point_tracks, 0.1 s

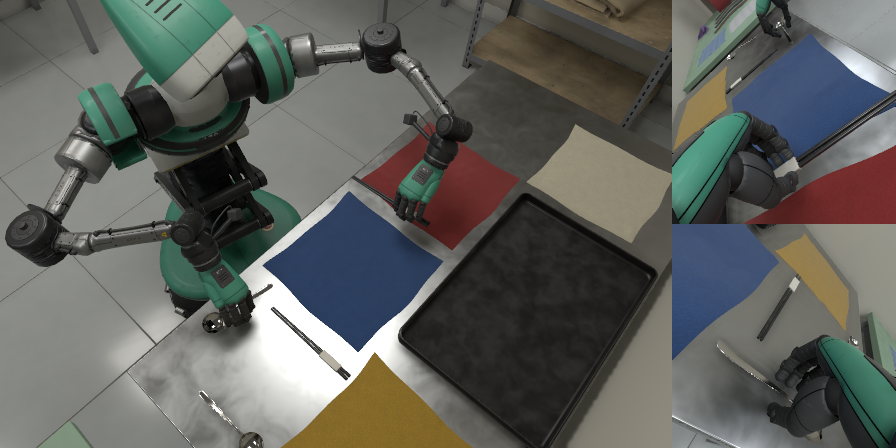R -216 181 1125, -7 64 77, 74 55 -39, 26, tips 15 26 124, 21 67 125, 4 67 125, -13 68 122, -28 70 109. L 169 -39 1223, -1 57 82, 68 -60 43, 13, tips 16 -34 123, 21 -63 125, 4 -63 125, -12 -61 122, -28 -61 109. Base. Camera 1042, 0 -57 -82
0: (231.3, 275.2, 1.033)
1: (229.0, 299.4, 1.134)
2: (243.0, 312.4, 1.116)
3: (0.015, 0.026, 0.124)
4: (0.021, 0.067, 0.125)
5: (0.004, 0.067, 0.125)
6: (-0.013, 0.068, 0.122)
7: (-0.028, 0.070, 0.109)
10: (412.9, 173.7, 1.124)
11: (410.4, 202.5, 1.230)
12: (401.7, 210.7, 1.216)
13: (0.016, -0.034, 0.123)
14: (0.021, -0.063, 0.125)
15: (0.004, -0.063, 0.125)
16: (-0.012, -0.061, 0.122)
17: (-0.028, -0.061, 0.109)
base: (0.000, 0.000, 0.000)

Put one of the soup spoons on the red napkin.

0: (230.8, 274.9, 1.031)
1: (227.7, 298.5, 1.133)
2: (243.4, 313.0, 1.113)
3: (0.015, 0.024, 0.124)
4: (0.021, 0.070, 0.125)
5: (0.004, 0.070, 0.125)
6: (-0.013, 0.071, 0.122)
7: (-0.028, 0.072, 0.109)
10: (412.9, 173.7, 1.124)
11: (408.7, 204.1, 1.227)
12: (403.5, 209.1, 1.218)
13: (0.016, -0.041, 0.121)
14: (0.021, -0.058, 0.123)
15: (0.004, -0.062, 0.124)
16: (-0.012, -0.060, 0.121)
